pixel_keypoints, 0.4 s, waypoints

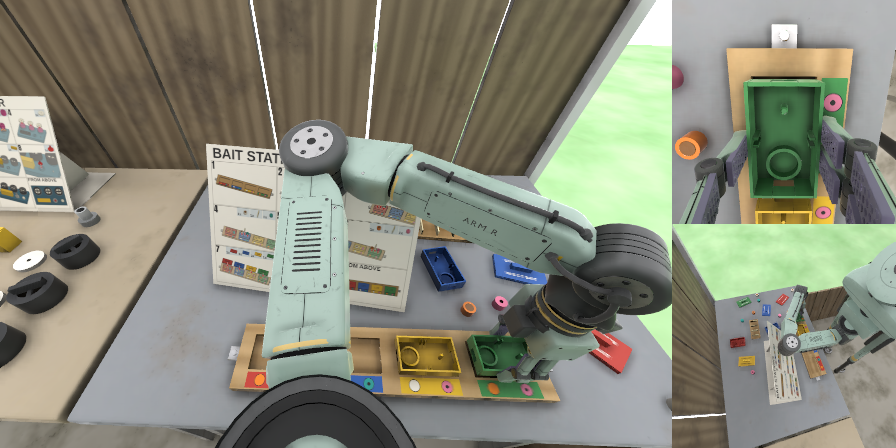R 287 215 445, 0 70 72, -3 72 -70, 57. Base. Camera 523, 0 -70 -72

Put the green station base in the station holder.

R705648520658660511676728521 B500500500
